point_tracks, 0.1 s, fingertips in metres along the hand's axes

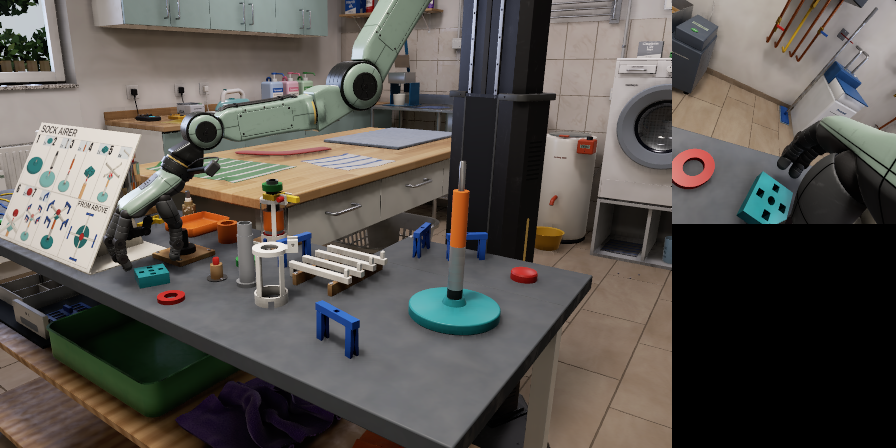R -357 61 1030, 0 96 28, -88 14 -46, 70, tips 19 11 149, 31 100 150, 8 101 150, -14 49 79. Base. Camera 402, 0 -96 -28
0: (142.4, 194.1, 0.996)
1: (172.9, 251.2, 1.051)
2: (124.3, 259.1, 1.009)
3 thumb: (0.019, 0.011, 0.149)
4 index: (0.031, 0.100, 0.150)
5 middle: (0.008, 0.101, 0.150)
6 ring: (-0.014, 0.049, 0.079)
base: (0.000, 0.000, 0.000)

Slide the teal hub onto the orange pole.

0: (142.4, 194.8, 0.996)
1: (172.9, 251.8, 1.051)
2: (124.3, 259.7, 1.010)
3 thumb: (0.019, 0.012, 0.149)
5 middle: (0.008, 0.100, 0.150)
6 ring: (-0.014, 0.049, 0.080)
